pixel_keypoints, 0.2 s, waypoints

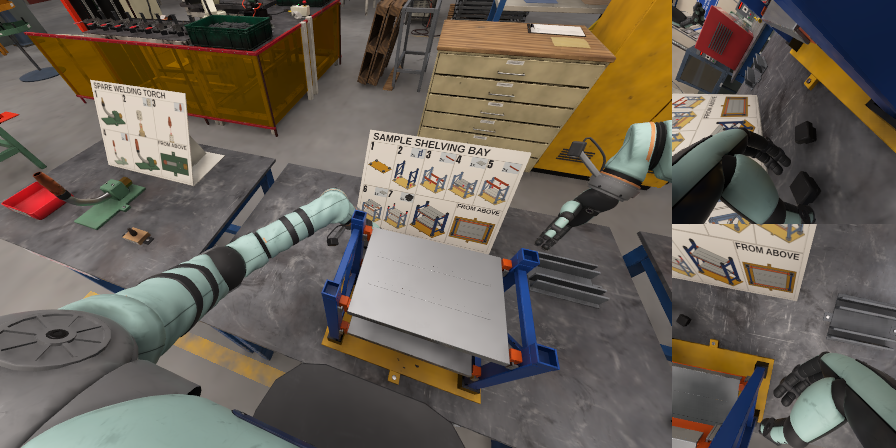R 407 29 475, -74 67 -3, 36 44 82, 24, tips 13 21 105, 18 58 105, 4 58 105. L 98 52 745, 5 47 88, -100 -5 8, 45, tips 13 -10 104, 18 -68 105, 3 -69 105. Base. Head 19 46. Camera 1394, -3 -63 -78

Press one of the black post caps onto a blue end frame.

R750458501711514500704527500t500500499i500500500m500501499 L533501521518527519543529518t500500500i500499500m500500500 B500500499 E499500
